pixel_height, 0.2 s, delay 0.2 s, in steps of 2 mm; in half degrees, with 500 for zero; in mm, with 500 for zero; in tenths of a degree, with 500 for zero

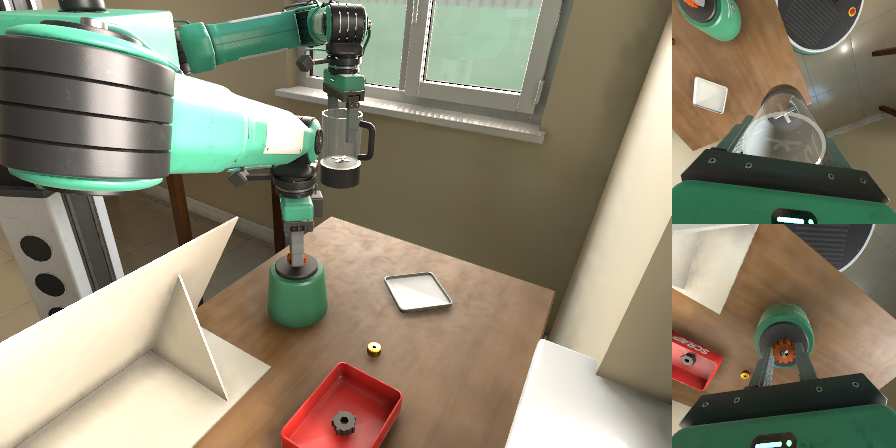R -60 403 615, 0 100 -1, -18 1 98, 30. L 19 256 882, 0 100 0, -39 0 92, 87. Base. Camera 1329, 1 49 87, 100 -3 0

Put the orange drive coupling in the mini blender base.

R296256458500500500491 L340129537500500500483
